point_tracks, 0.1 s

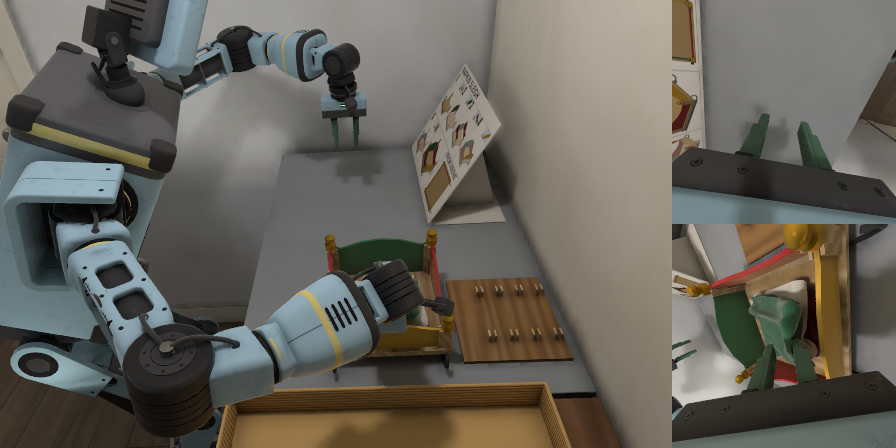R 91 140 923, 6 22 97, 3 98 -22, 24. L 27 -220 1344, 7 81 58, -100 4 6, 40. Base. Camera 1527, -7 -81 -58
0: (388.6, 295.5, 0.806)
1: (385.1, 288.6, 0.928)
2: (386.3, 313.1, 0.918)
10: (342.5, 95.3, 1.275)
11: (333.9, 139.8, 1.346)
12: (356.7, 138.5, 1.343)
base: (0.000, 0.000, 0.000)

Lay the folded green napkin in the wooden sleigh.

0: (389.0, 288.2, 0.783)
1: (385.4, 283.6, 0.905)
2: (386.7, 310.8, 0.893)
10: (342.5, 95.3, 1.275)
11: (333.9, 139.7, 1.346)
12: (356.7, 138.5, 1.343)
